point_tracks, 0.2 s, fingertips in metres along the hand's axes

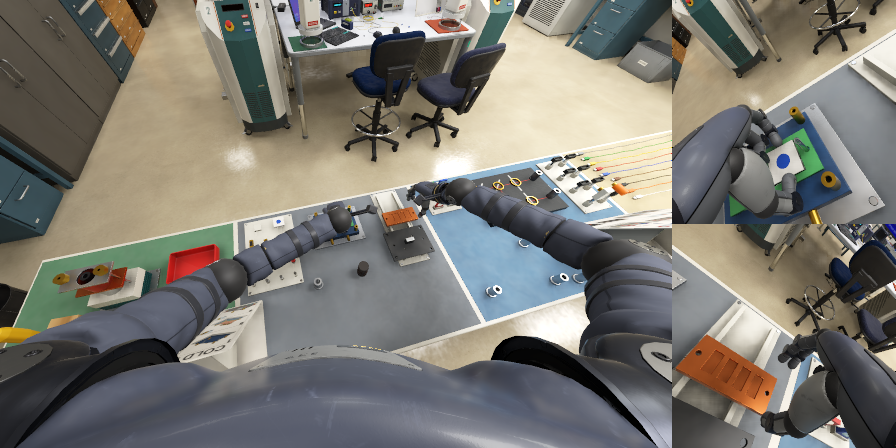R 288 -66 809, 0 52 85, -25 -83 51, 63, tips 15 8 124, 24 86 126, 6 86 125, -10 40 66, -21 39 59. L 23 -9 832, 14 48 87, 24 83 -50, 22, tips 17 -21 107, 17 -71 108, 6 -45 63, -10 -43 56, -22 -42 51. Base. Head 0 59. Camera 735, 0 -52 -85
0: (426.4, 182.3, 0.707)
1: (419.9, 214.0, 0.788)
2: (410.0, 196.0, 0.830)
3 thumb: (0.015, 0.008, 0.124)
4 index: (0.024, 0.086, 0.126)
5 middle: (0.006, 0.086, 0.125)
6 ring: (-0.010, 0.040, 0.066)
7 little: (-0.021, 0.039, 0.059)
10: (337.1, 202.6, 0.728)
11: (342.7, 225.4, 0.822)
12: (339.8, 216.1, 0.843)
13 thumb: (0.017, -0.021, 0.107)
14 index: (0.017, -0.071, 0.108)
15 middle: (0.006, -0.045, 0.063)
16 ring: (-0.010, -0.043, 0.056)
17 little: (-0.022, -0.042, 0.051)
base: (0.000, 0.000, 0.000)
head: (-0.006, 1.023)

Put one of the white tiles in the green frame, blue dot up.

0: (426.4, 182.3, 0.706)
1: (419.9, 214.0, 0.788)
2: (410.0, 196.0, 0.830)
7 little: (-0.022, 0.039, 0.059)
10: (337.2, 201.7, 0.724)
11: (342.9, 225.1, 0.817)
12: (339.8, 214.8, 0.839)
13 thumb: (0.016, -0.017, 0.107)
14 index: (0.016, -0.074, 0.108)
